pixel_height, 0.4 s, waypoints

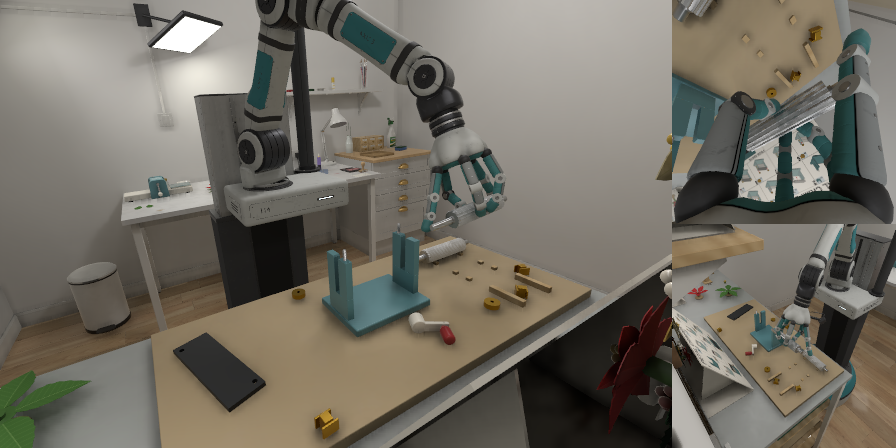R 247 197 588, 28 91 -31, 40 -41 -82, 29, tips 0 -21 146, 95 -31 143, 12 19 145, -12 19 146, -95 -31 143. Base. Camera 373, -2 34 94, 100 6 0

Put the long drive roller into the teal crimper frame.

R427196216477496488485t500524486i505499496m495482491r506482490l495499496 B499500500
